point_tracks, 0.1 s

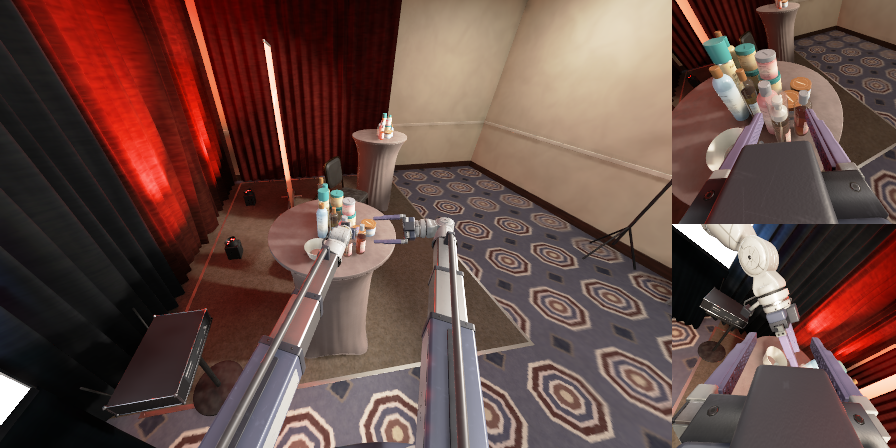R 156 22 857, -98 4 22, 3 -96 29, 80. L 58 18 988, 20 -13 97, 97 13 -18, 62. Camera 818, 0 -81 -58
0: (408.6, 227.8, 0.831)
1: (376.1, 241.7, 0.842)
2: (375.5, 216.5, 0.872)
10: (343.6, 231.5, 0.871)
11: (357.3, 228.2, 0.980)
12: (339.0, 225.8, 0.995)

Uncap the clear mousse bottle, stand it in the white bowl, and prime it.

0: (407.1, 233.8, 0.848)
1: (375.3, 247.4, 0.860)
2: (374.6, 222.5, 0.889)
10: (343.5, 237.1, 0.888)
11: (356.9, 233.5, 0.997)
12: (338.9, 231.0, 1.012)
